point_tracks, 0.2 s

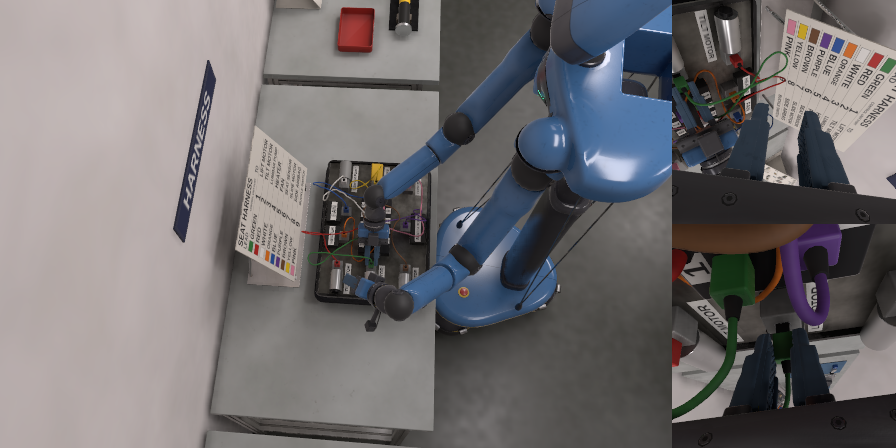R 113 116 1958, -3 89 46, 100 6 -5, 17. L 48 160 1714, -49 -19 85, -78 -34 -52, 28. Base. Camera 1986, -4 -40 -91
0: (372.8, 226.2, 1.903)
1: (364.7, 259.0, 1.959)
2: (376.2, 259.8, 1.957)
10: (375.4, 292.5, 1.612)
11: (345.5, 277.8, 1.702)
12: (358.5, 282.8, 1.726)
base: (0.000, 0.000, 0.000)

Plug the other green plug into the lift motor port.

0: (372.7, 227.2, 1.910)
1: (367.2, 260.0, 1.965)
2: (373.5, 260.4, 1.964)
10: (375.4, 292.5, 1.612)
11: (345.5, 277.9, 1.702)
12: (358.5, 282.8, 1.726)
